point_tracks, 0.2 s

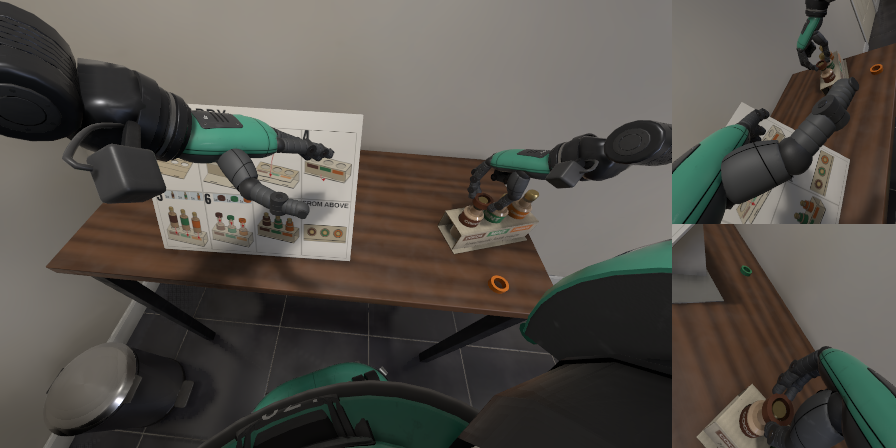R 305 -53 498, -4 58 81, -47 -73 50, 28, tips 15 23 124, 24 66 126, 6 68 125, -10 43 56, -22 42 51. L -90 -40 337, 7 53 85, -77 57 -29, 82, tips 116 -44 45, 27 -143 97, 3 -139 116, -7 -127 114, -17 -39 55. Base. Camera 488, 3 -60 -80
0: (522.3, 148.4, 0.400)
1: (492.5, 205.2, 0.486)
2: (474.3, 189.3, 0.510)
3: (0.015, 0.023, 0.124)
4: (0.024, 0.066, 0.126)
5: (0.006, 0.068, 0.125)
6: (-0.010, 0.043, 0.056)
7: (-0.022, 0.042, 0.051)
10: (234.0, 116.8, 0.235)
11: (238.3, 214.8, 0.322)
12: (300.3, 175.3, 0.352)
13: (0.116, -0.044, 0.045)
14: (0.027, -0.143, 0.097)
15: (0.003, -0.139, 0.116)
16: (-0.007, -0.127, 0.114)
17: (-0.017, -0.039, 0.055)
base: (0.000, 0.000, 0.000)

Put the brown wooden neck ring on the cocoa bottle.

0: (515.6, 157.0, 0.415)
1: (484.9, 208.1, 0.504)
2: (472.9, 197.3, 0.520)
3: (0.017, 0.039, 0.121)
4: (0.023, 0.057, 0.124)
5: (0.006, 0.062, 0.123)
10: (234.0, 116.8, 0.235)
11: (238.5, 214.7, 0.322)
12: (300.1, 175.4, 0.352)
15: (-0.001, -0.139, 0.117)
16: (-0.003, -0.127, 0.113)
